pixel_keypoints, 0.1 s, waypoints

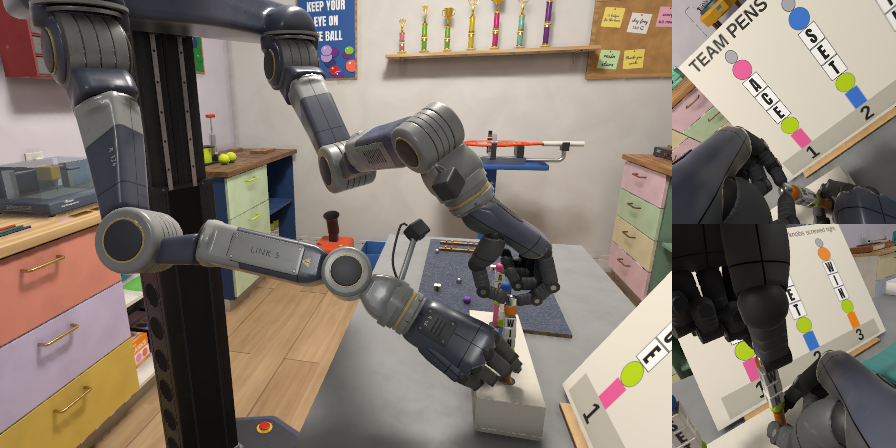R 222 182 564, 73 55 41, 43 10 -90, 0, tips 15 36 124, 16 56 126, 7 45 64, -10 43 56, -22 42 51. L 222 103 548, 1 96 27, -97 -5 24, 2, tips 18 -34 106, 18 -58 108, 7 -44 78, -10 -41 69, -22 -40 62. Base. Camera 412, -2 -96 -28

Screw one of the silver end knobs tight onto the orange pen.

R613640500661701500673710500t500507498i501493498m500500500r500500500l500500500 L682483500666618499680621501t496497499i503504499m500500499r500500500l500500500 B500500500
